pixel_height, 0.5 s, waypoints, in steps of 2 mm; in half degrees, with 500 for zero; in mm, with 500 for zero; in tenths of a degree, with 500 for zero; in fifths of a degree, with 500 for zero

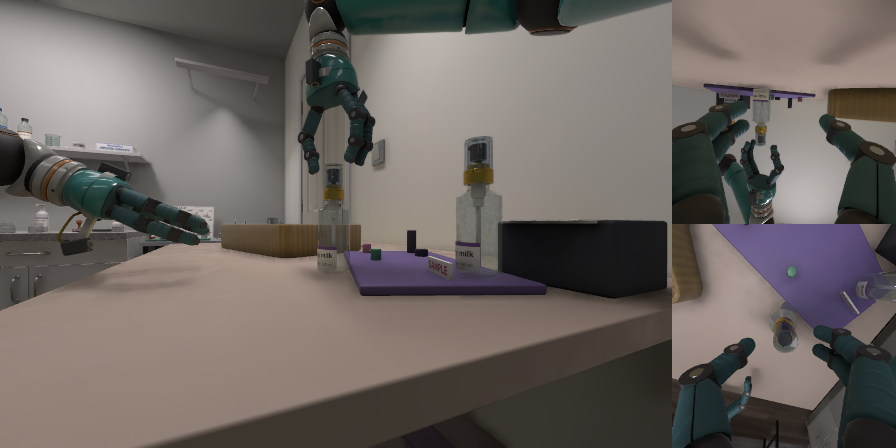R -4 -99 414, 3 100 -4, 75 -5 -65, 64, tips 0 -41 146, 12 40 147, -12 40 147. L -205 7 398, 87 37 32, -35 0 94, 80, tips 0 49 145, 12 -48 147, -12 -48 147. Base. Head -25 0. Camera 922, 0 0 100, 100 0 0

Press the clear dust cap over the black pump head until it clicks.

R341109542500500500501t500500500i500500500m500500500 L194228457500500500499t500500500i500501500m500501500 B500500500 E501500
